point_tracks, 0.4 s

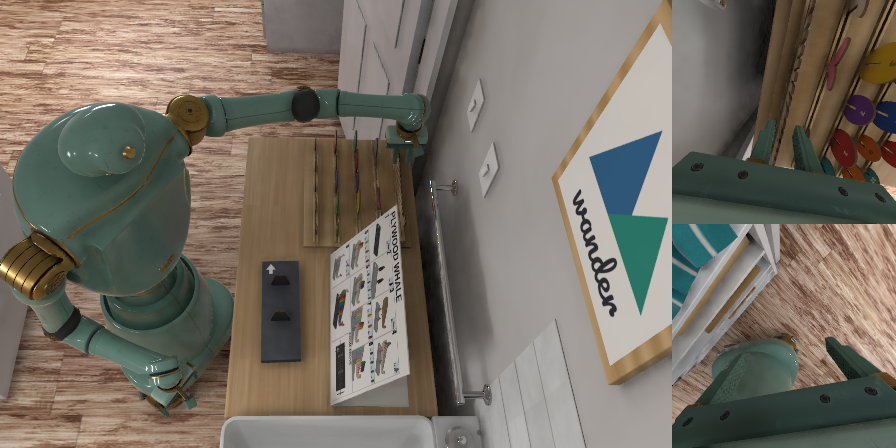R -433 470 1559, -5 53 84, -52 71 -48, 110. L 191 -191 1649, -5 53 84, -100 -1 -5, 26. Base. Camera 2200, 5 -53 -85
0: (170.1, 379.9, 1.458)
1: (193.4, 373.2, 1.590)
2: (162.9, 413.3, 1.528)
10: (406.5, 130.4, 1.547)
11: (392.4, 157.8, 1.648)
12: (407.9, 158.0, 1.650)
base: (0.000, 0.000, 0.000)

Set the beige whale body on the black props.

0: (170.1, 380.0, 1.458)
1: (193.4, 373.2, 1.590)
2: (162.9, 413.4, 1.528)
10: (404.9, 137.4, 1.571)
11: (391.1, 164.1, 1.671)
12: (406.3, 164.2, 1.673)
